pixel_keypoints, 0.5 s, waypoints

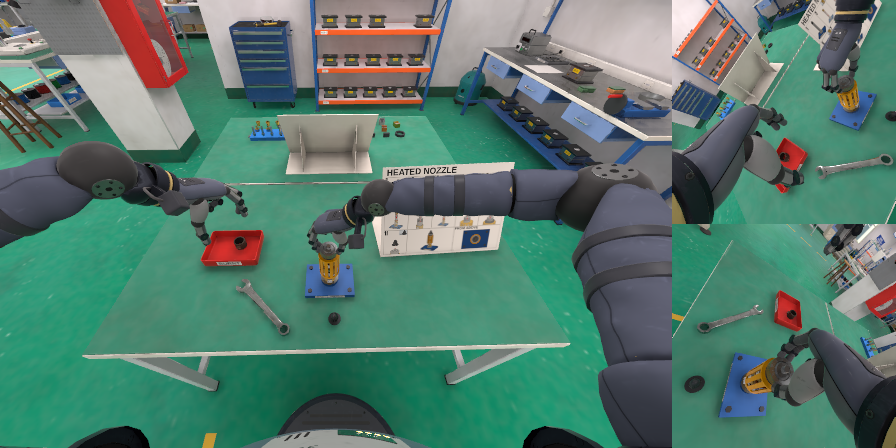R -20 65 620, -1 67 74, -95 -24 20, 39, tips 12 20 124, 24 73 125, 7 75 125, -10 43 56, -22 42 51. L -239 0 504, 0 67 74, -49 64 -58, 80, tips 15 1 125, 24 -94 126, 6 -94 125, -10 -41 67, -21 -39 60. Base. Head 0 48. Camera 684, 0 -67 -74

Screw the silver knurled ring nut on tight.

R491487501499539500484529502t508531491i498485497m499484495r500500500l500500500 L366431502t500500500i500500500m500500500r500500500l500500500 B500500500
